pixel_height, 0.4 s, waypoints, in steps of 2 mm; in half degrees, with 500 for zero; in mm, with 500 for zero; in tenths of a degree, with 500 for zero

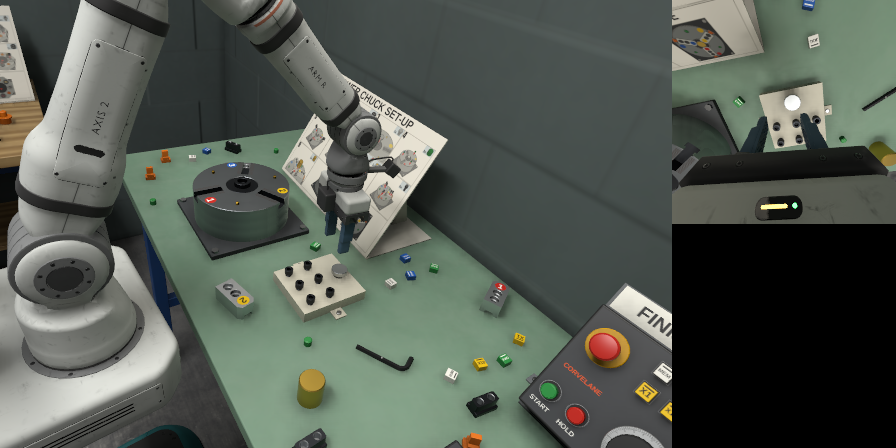R 64 510 676, 0 100 1, 44 1 -90, 46. Base. Camera 1474, 7 58 81, 99 -12 0

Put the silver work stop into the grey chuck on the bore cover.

R341255466499498499500 B500500500
